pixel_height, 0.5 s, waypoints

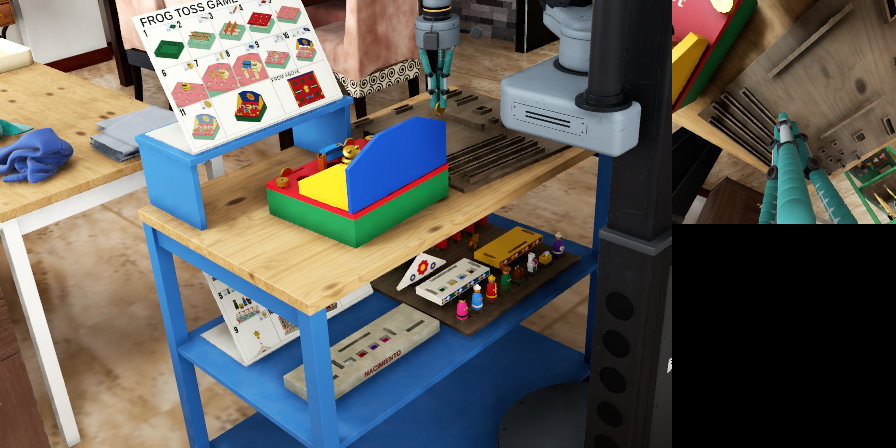R 190 676 1879, 0 100 0, -65 0 76, 10. Base. Camera 816, -4 46 89, 100 8 0

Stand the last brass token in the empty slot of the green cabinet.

R371109166499495500490
